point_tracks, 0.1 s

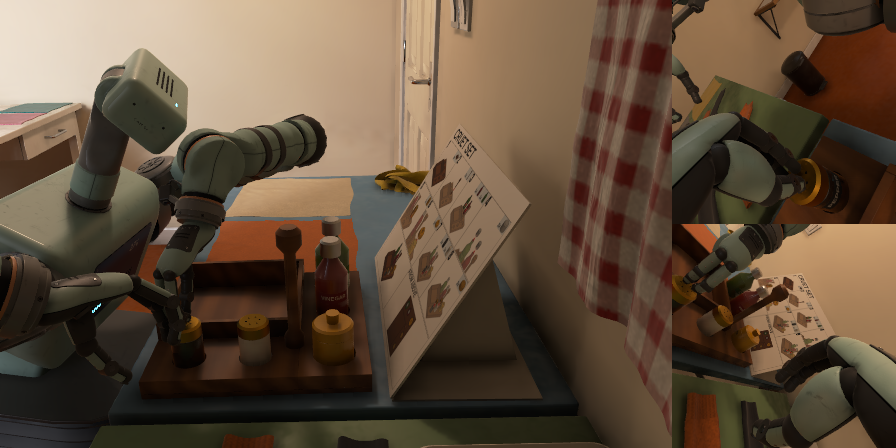R -180 121 544, 42 81 41, 62 -59 52, 40, tips 13 13 104, 18 66 105, 4 65 105. L -202 113 756, 4 93 37, 29 -37 88, 2, tips 13 -32 105, 18 -46 105, 3 -46 105. Base. Camera 482, -2 -93 -37
0: (66.8, 251.1, 0.495)
1: (118.3, 374.3, 0.529)
2: (168.6, 329.8, 0.560)
3: (0.013, 0.013, 0.104)
4: (0.018, 0.066, 0.105)
5: (0.004, 0.065, 0.105)
10: (168.3, 224.9, 0.711)
11: (185.8, 305.3, 0.766)
12: (177.2, 313.5, 0.747)
13: (0.013, -0.032, 0.105)
14: (0.018, -0.046, 0.105)
15: (0.003, -0.046, 0.105)
base: (0.000, 0.000, 0.000)

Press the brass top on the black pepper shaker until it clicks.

0: (66.8, 251.2, 0.495)
1: (118.3, 374.3, 0.528)
2: (168.6, 329.9, 0.560)
5: (0.004, 0.066, 0.105)
10: (168.4, 225.5, 0.711)
11: (186.0, 305.7, 0.766)
12: (177.2, 314.2, 0.747)
14: (0.018, -0.047, 0.105)
15: (0.003, -0.047, 0.105)
